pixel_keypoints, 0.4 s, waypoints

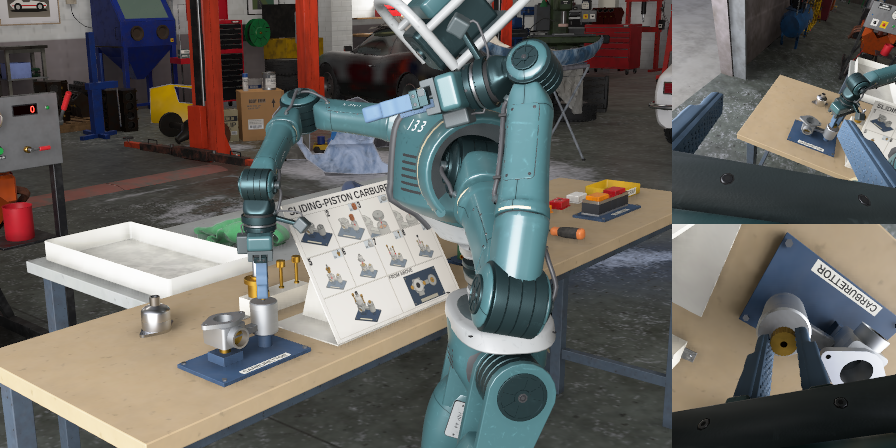R -142 128 1734, 2 97 25, 6 24 -97, 22. L 77 -157 1243, -85 20 49, 46 -16 87, 110. Base. Camera 659, -2 -97 -24

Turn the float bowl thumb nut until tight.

R424507500434593496419600504 L632296500 B500499500
